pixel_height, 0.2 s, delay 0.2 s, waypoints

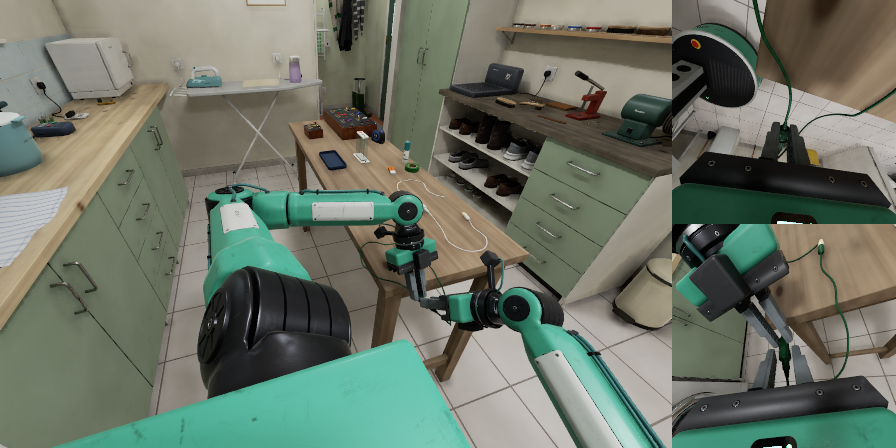R 212 528 409, -49 64 59, 87 33 37, 23. L 192 535 441, 21 89 -40, 89 -1 46, 13. Camera 566, 0 60 80, 100 0 0

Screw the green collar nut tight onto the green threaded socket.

R430301039500500499500 L417292031500501500487
